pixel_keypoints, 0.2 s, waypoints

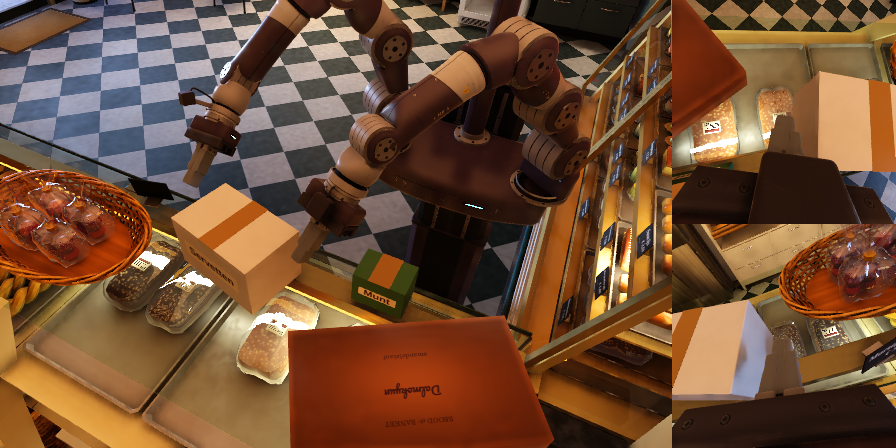R -284 -88 922, -40 91 -8, -83 -33 44, 0. L -57 51 776, -52 80 30, -69 -60 39, 0. Camera 724, 2 -70 -72

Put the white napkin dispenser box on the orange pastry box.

R385375501364459499355452502 L495475523454554523462565523
